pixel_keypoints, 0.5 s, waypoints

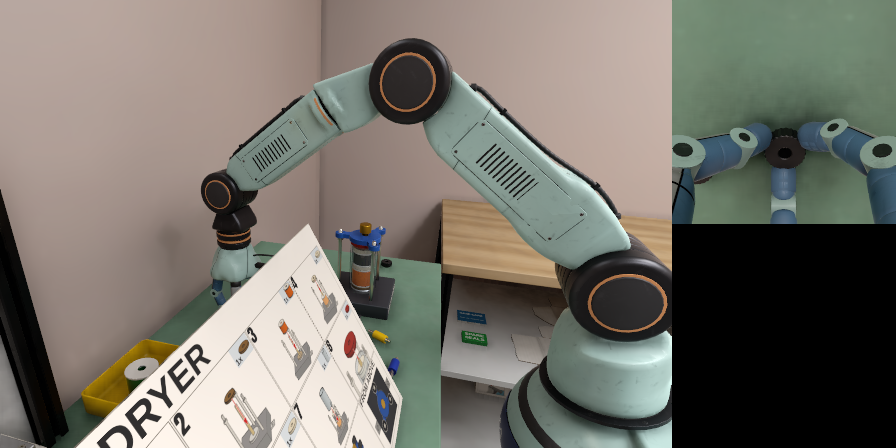R -187 176 754, -2 94 34, -76 21 -62, 22, tips 0 -18 146, 16 10 146, -17 10 146. Base. Camera 448, 3 -94 -35

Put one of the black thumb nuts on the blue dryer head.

R400530487411611482398619493t500510496i488492493m513493493 B500500500
